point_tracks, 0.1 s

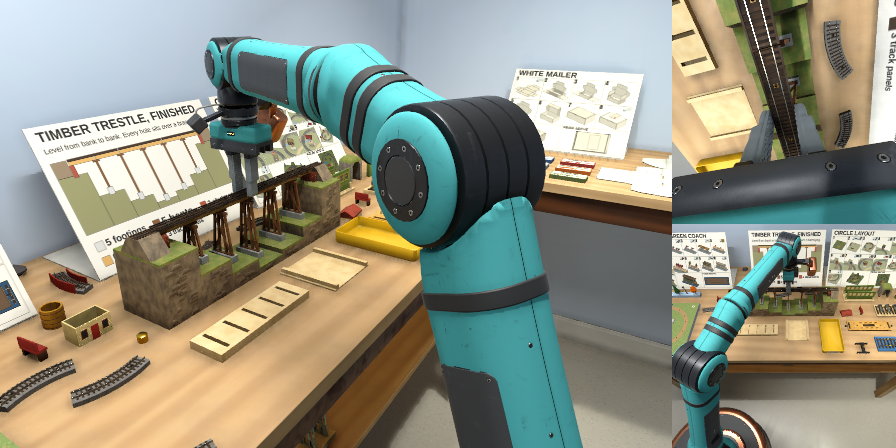R -171 -68 939, 1 92 38, -84 -20 50, 26. Base. Camera 445, -1 -92 -38
0: (238.6, 122.7, 0.893)
1: (253.1, 188.7, 0.927)
2: (234.9, 184.8, 0.950)
base: (0.000, 0.000, 0.000)

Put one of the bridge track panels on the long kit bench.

0: (238.8, 118.0, 0.890)
1: (251.8, 184.3, 0.926)
2: (235.5, 180.7, 0.946)
